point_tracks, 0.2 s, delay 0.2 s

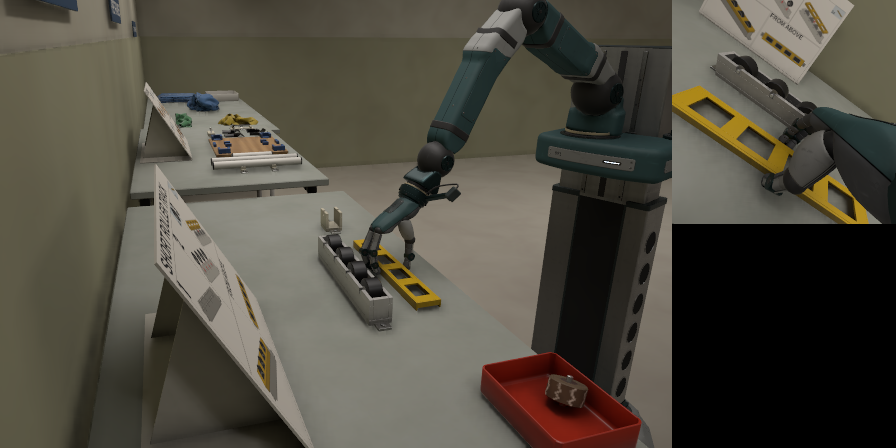R 113 85 1121, 5 99 16, -95 10 -30, 51, tips 15 14 124, 21 81 126, 4 80 125. Camera 1321, 1 -95 -33
0: (388.3, 206.3, 1.101)
1: (406.2, 262.5, 1.132)
2: (374.0, 266.6, 1.110)
3: (0.015, 0.014, 0.124)
4: (0.021, 0.081, 0.126)
5: (0.004, 0.080, 0.125)

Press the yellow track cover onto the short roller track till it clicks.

0: (388.4, 206.4, 1.101)
1: (401.8, 263.1, 1.128)
2: (378.7, 266.1, 1.113)
3: (0.015, 0.021, 0.124)
4: (0.021, 0.072, 0.126)
5: (0.004, 0.076, 0.125)
